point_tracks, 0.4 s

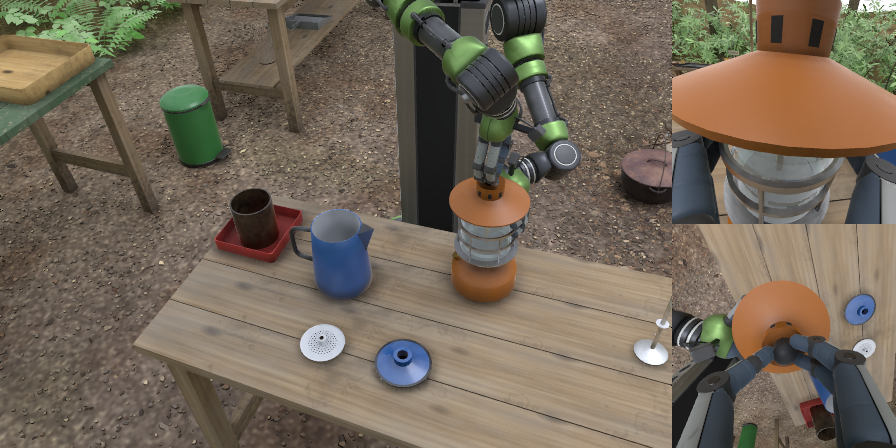R 300 -97 1113, 7 77 64, -61 54 -58, 17, tips 0 -18 145, 12 15 146, -12 17 146. L 312 -11 1194, -53 67 -53, -84 -30 46, 106, tips 0 65 145, 12 -56 147, -12 -59 147. Base. Camera 1002, -11 -74 -66
0: (498.8, 116.6, 1.036)
1: (496.4, 167.5, 1.123)
2: (487.7, 176.9, 1.102)
3: (0.000, -0.018, 0.145)
4: (0.012, 0.015, 0.146)
5: (-0.012, 0.017, 0.146)
10: (508.8, 180.8, 1.257)
11: (458.3, 208.9, 1.223)
12: (517.2, 226.8, 1.165)
13: (0.000, 0.065, 0.145)
14: (0.012, -0.056, 0.147)
15: (-0.012, -0.059, 0.147)
base: (0.000, 0.000, 0.000)

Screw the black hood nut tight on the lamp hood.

0: (500.7, 118.7, 1.035)
1: (497.5, 171.8, 1.116)
2: (487.8, 174.6, 1.111)
3: (0.000, 0.018, 0.123)
4: (0.012, -0.012, 0.132)
5: (-0.012, -0.013, 0.131)
10: (509.3, 181.3, 1.256)
11: (462.3, 210.6, 1.219)
12: (514.3, 226.3, 1.167)
13: (0.000, 0.048, 0.148)
14: (0.012, -0.041, 0.148)
15: (-0.012, -0.050, 0.149)
